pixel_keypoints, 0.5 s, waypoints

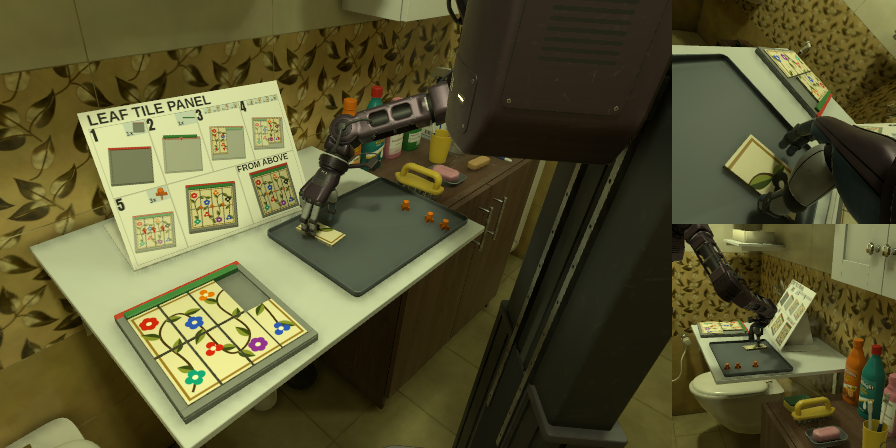R -33 -1 986, -5 83 55, -59 42 -69, 55, tips 12 5 105, 20 73 105, 5 73 106, -8 34 55, -18 33 50. Base. Camera 577, 5 -83 -55

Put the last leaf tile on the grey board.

R486435509495496511472520507t500500500i500499500m500499500l500500500 B500500500
